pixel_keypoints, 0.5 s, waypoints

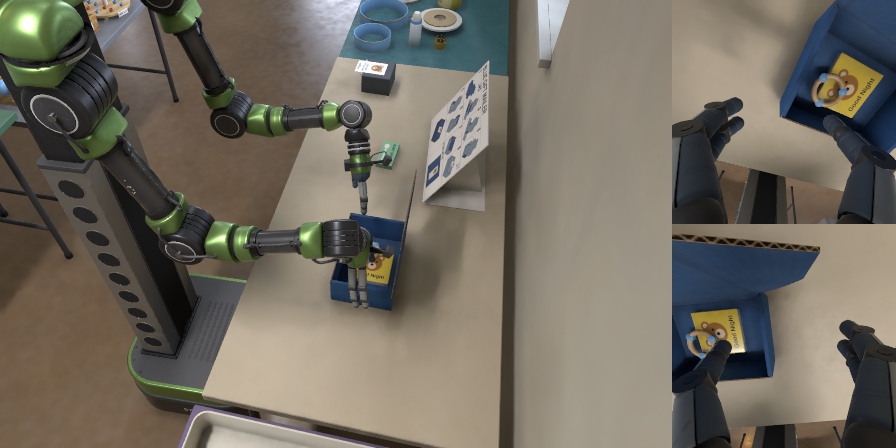R 73 133 1302, 20 69 69, -23 72 -65, 120, tips 0 -69 146, 12 68 147, -12 68 147. L 71 -79 1513, 6 68 73, 9 73 -68, 89, tips 0 54 145, 12 -53 147, -12 -53 147. Base. Camera 1243, -1 -66 -75

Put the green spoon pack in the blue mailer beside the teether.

R521533500534550498524615502t500500500i500500500m500499500 L537371555552428568525396552t500500500i500500500m500500500 B500500500
